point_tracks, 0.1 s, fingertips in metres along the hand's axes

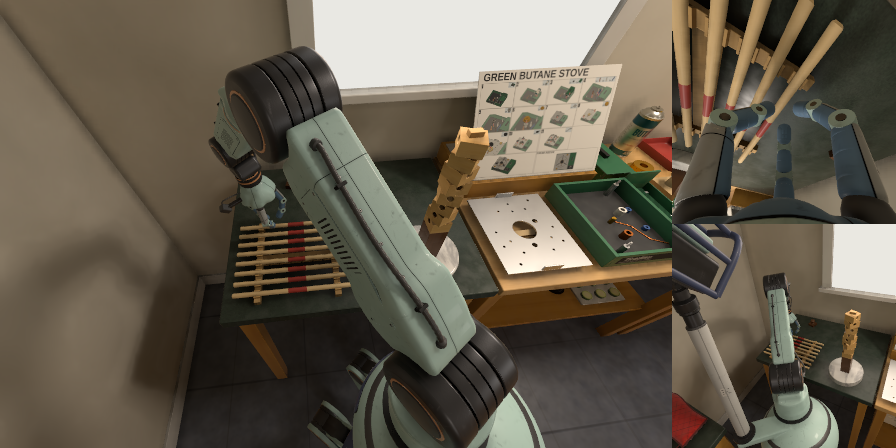R -182 -17 826, 17 61 77, -11 -77 63, 25, tips 0 -20 147, 18 10 146, -18 10 146. Base. Head -52 51. Camera 682, 0 -63 -78
0: (254.8, 187.5, 0.733)
1: (270.7, 223.3, 0.811)
2: (271.2, 211.3, 0.840)
3 thumb: (0.000, -0.020, 0.147)
4 index: (0.018, 0.010, 0.146)
5 middle: (-0.018, 0.010, 0.146)
base: (0.000, 0.000, 0.000)
head: (-0.907, 0.891)

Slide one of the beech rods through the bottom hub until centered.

0: (254.7, 188.3, 0.734)
1: (270.4, 223.7, 0.814)
2: (270.8, 211.5, 0.842)
3 thumb: (0.000, -0.021, 0.147)
4 index: (0.018, 0.010, 0.147)
5 middle: (-0.018, 0.011, 0.147)
